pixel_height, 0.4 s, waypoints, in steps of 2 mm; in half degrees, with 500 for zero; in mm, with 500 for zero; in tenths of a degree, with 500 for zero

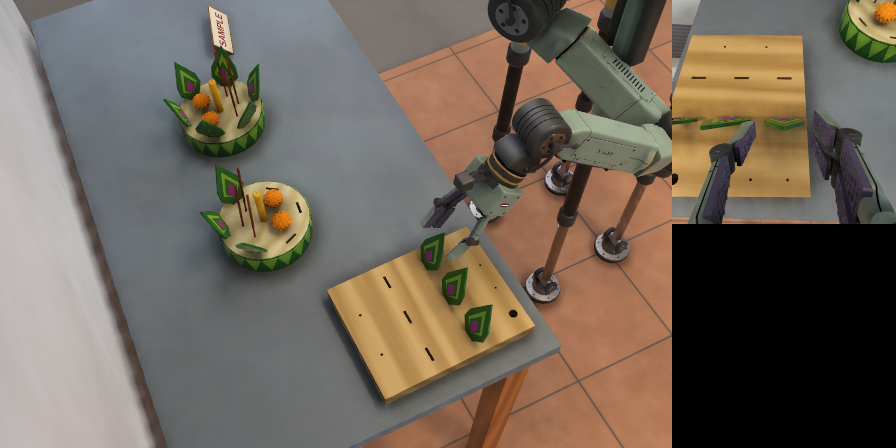R 114 1074 652, -55 79 -26, -43 0 90, 61. Base. Camera 1913, -6 84 54, 100 7 0

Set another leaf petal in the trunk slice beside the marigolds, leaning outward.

R429254400 B500500500
